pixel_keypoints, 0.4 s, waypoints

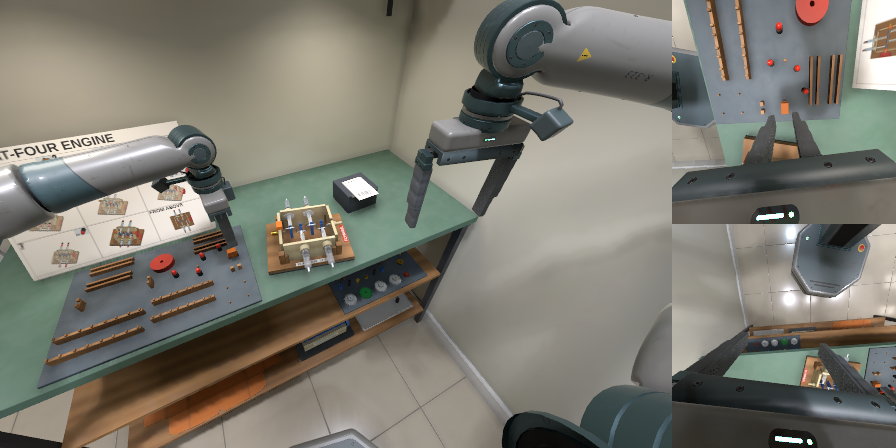R 202 -20 462, 0 73 68, -97 15 -17, 128. L -283 37 676, 0 73 69, -52 -59 62, 30. Base. Head -13 43. Camera 575, 0 -73 -69

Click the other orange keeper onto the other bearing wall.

R632392500644474500571492500 L377477517391518515393536514 B500500500
